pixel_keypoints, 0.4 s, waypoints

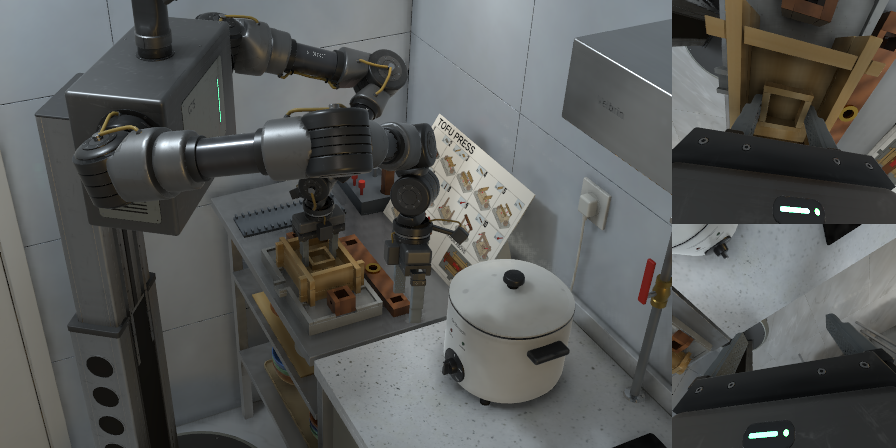R 127 138 1608, -4 93 36, 16 36 -92, 110. L -39 76 2060, 0 82 57, 91 -23 33, 57. Base. Camera 1316, 0 -83 -56

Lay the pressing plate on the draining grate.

R574520500 L482489503495548502469558504 B500500500
